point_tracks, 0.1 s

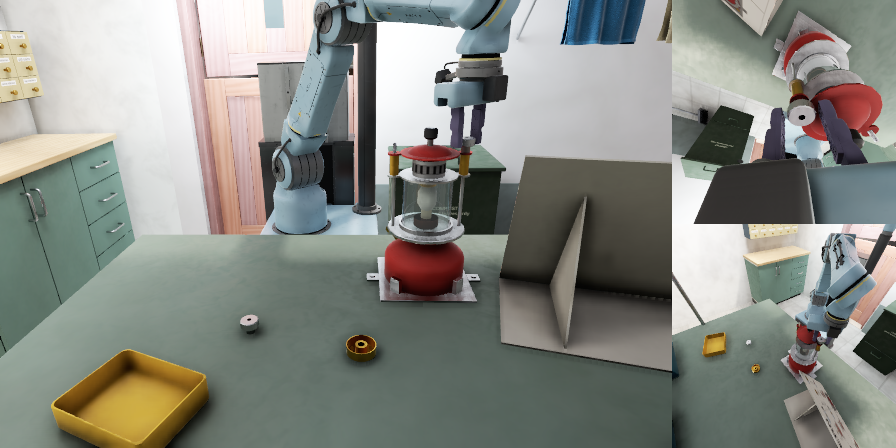R 223 -142 704, 3 93 38, -82 24 -52, 35. Base. Camera 405, -3 -92 -39
0: (479.4, 56.2, 0.658)
1: (483.5, 133.1, 0.718)
2: (461.2, 137.6, 0.689)
base: (0.000, 0.000, 0.000)

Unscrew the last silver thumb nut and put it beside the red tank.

0: (482.7, 56.7, 0.651)
1: (491.9, 135.4, 0.700)
2: (459.7, 137.6, 0.694)
